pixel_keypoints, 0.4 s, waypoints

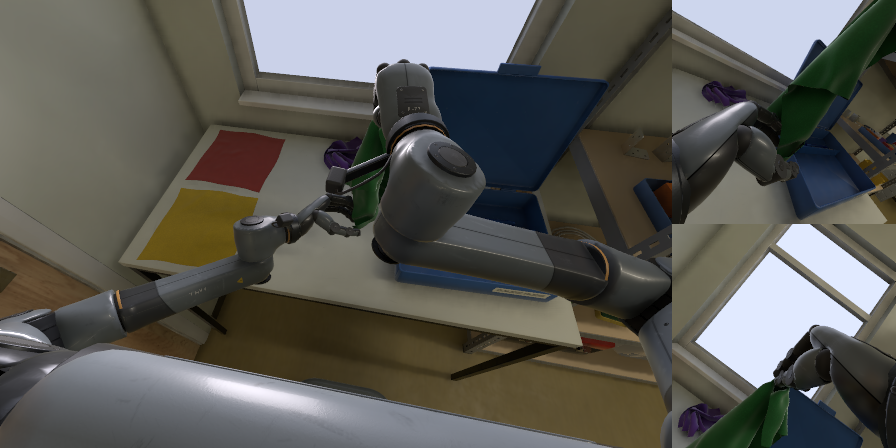R 71 -175 431, 0 -21 98, 0 -98 -21, 0, tips 15 40 125, 24 48 124, 6 52 125, -13 47 121. L 44 -5 638, 92 33 20, -17 82 -55, 35, tips 17 -21 124, 26 -72 125, 6 -73 125, -15 -73 121. Base. Head 10 56. Camera 1479, 0 -56 -83

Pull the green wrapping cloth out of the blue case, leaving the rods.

R563294499545338501546312499t506532486i499486494m500491495r500500500 L468466498517505507520484494t500492500i499509500m500508500r500509500 B500500500 E498501
